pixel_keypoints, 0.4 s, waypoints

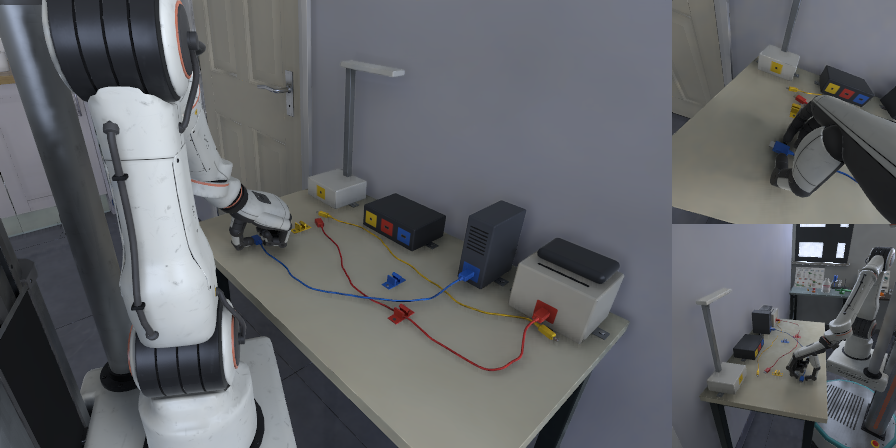R -185 47 1018, -19 72 67, 83 -26 50, 12, tips 24 43 154, 25 91 156, 9 62 105, -14 57 94, -30 55 85. Base. Camera 530, 2 -88 -48

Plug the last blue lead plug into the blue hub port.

R426473500417531502427527498t500505501i500495501m500500499r500500500l500500499 B500500500
